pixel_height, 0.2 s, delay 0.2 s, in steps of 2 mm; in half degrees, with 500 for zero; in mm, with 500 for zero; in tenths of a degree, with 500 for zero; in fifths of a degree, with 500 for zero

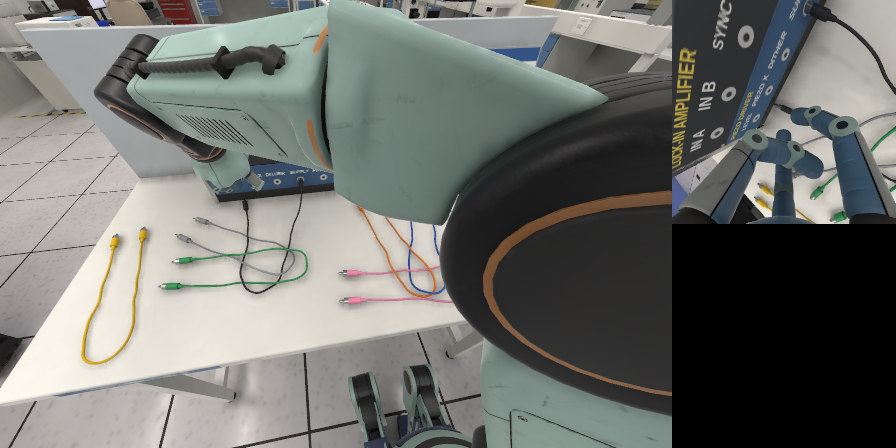R -197 299 385, -6 85 53, 8 53 -85, 26, tips 0 28 103, 15 8 146, -15 8 147. Base. Head -9 49. Camera 1276, 0 75 66, 100 0 0

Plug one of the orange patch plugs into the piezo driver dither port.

R243180488500500500499i501500500m500500500 B500441500 E499500
